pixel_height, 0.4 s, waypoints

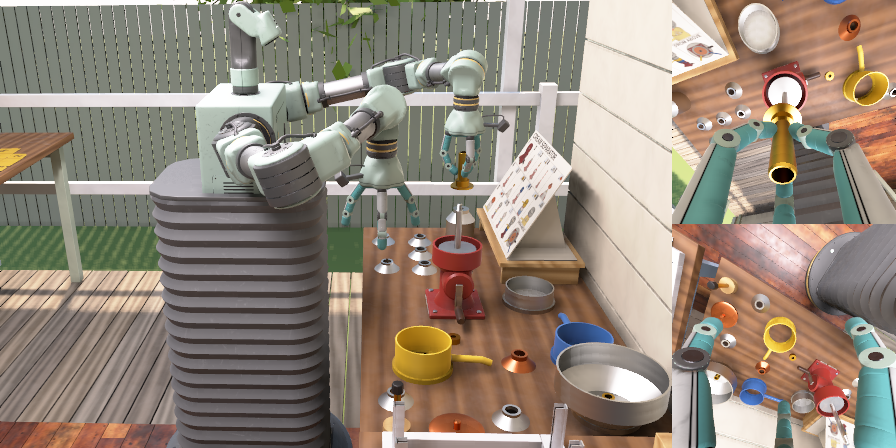R 84 510 1295, 0 100 0, 4 0 100, 142, tips 0 -82 147, 71 41 147, -71 41 147. L 301 491 1617, 0 100 0, 16 0 -99, 17, tips 0 15 146, 15 -9 145, -15 -8 146. Base. Camera 861, 0 36 93, 100 1 0

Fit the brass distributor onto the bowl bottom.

R381226351 L460183336500500500485t500482490i478513485m523513485 B500500500
